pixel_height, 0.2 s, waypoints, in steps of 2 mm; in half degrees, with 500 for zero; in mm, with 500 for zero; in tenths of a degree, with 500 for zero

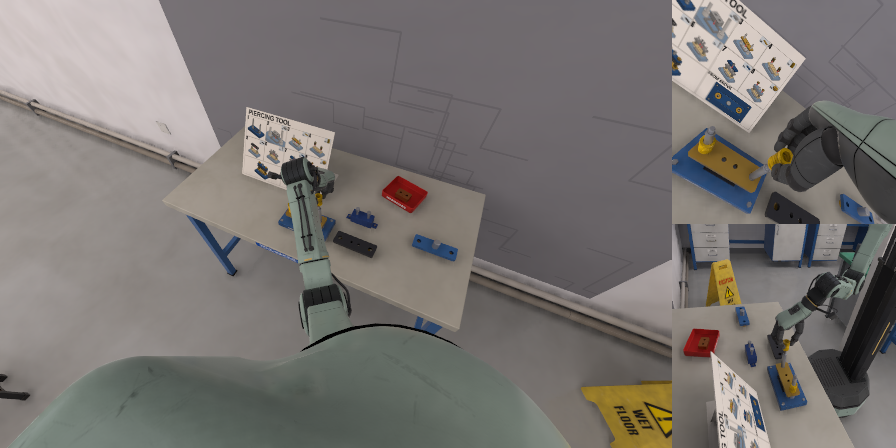R -63 717 635, 0 100 0, 43 0 90, 18, tips 19 38 148, 31 74 149, 8 76 150, -13 52 68. Base. Camera 1713, 0 81 59, 100 0 0

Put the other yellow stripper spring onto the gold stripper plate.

R317199492501500498485t502518494i499491497m500489496r500500500 B500500500
